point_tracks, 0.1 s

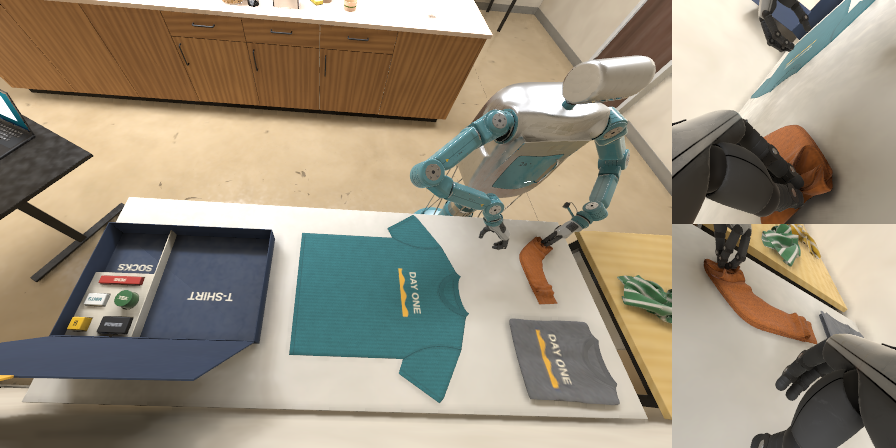R 655 71 1104, -7 49 87, 80 54 -25, 49, tips 15 15 124, 21 79 125, 4 78 125. L 979 85 1205, -30 61 73, 76 -32 57, 0, tips 13 -38 125, 22 -49 125, 4 -50 125. Base. Camera 1049, 6 -49 -87
0: (505.6, 226.1, 1.000)
1: (480.2, 235.1, 1.112)
2: (495.3, 244.1, 1.095)
3: (0.015, 0.015, 0.124)
4: (0.021, 0.079, 0.125)
5: (0.004, 0.078, 0.125)
10: (568.6, 225.5, 1.117)
11: (544.6, 240.3, 1.210)
12: (543.3, 241.8, 1.199)
13: (0.013, -0.038, 0.125)
14: (0.022, -0.049, 0.125)
15: (0.004, -0.050, 0.125)
base: (0.000, 0.000, 0.000)

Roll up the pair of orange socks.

0: (505.7, 226.2, 0.999)
1: (480.2, 235.1, 1.112)
2: (495.3, 244.1, 1.095)
5: (0.004, 0.079, 0.126)
10: (568.6, 225.8, 1.114)
11: (544.6, 240.2, 1.209)
12: (543.3, 241.8, 1.198)
13: (0.019, -0.069, 0.112)
14: (0.019, -0.031, 0.117)
15: (0.005, -0.042, 0.121)
